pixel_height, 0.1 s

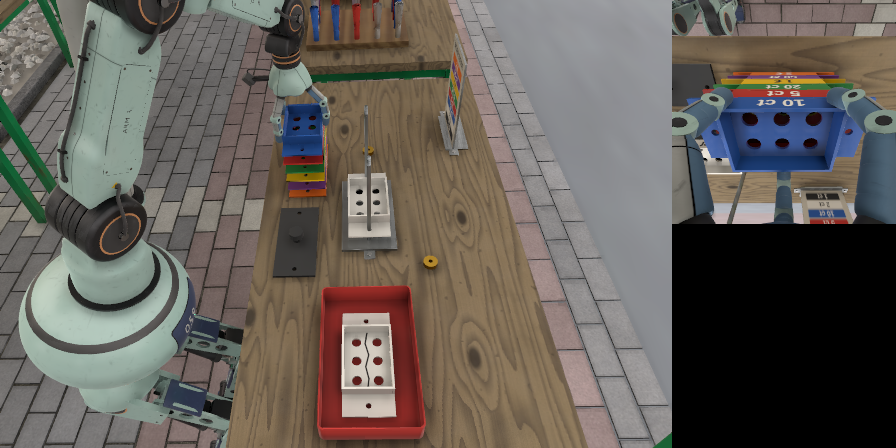R -130 671 953, 1 100 0, 51 0 86, 112, tips 0 -65 148, 53 26 147, -59 34 146. Base. Camera 823, -4 73 68, 100 5 0

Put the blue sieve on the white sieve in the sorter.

R294114169500500500485t500507500i488498500m518490501 B500500500
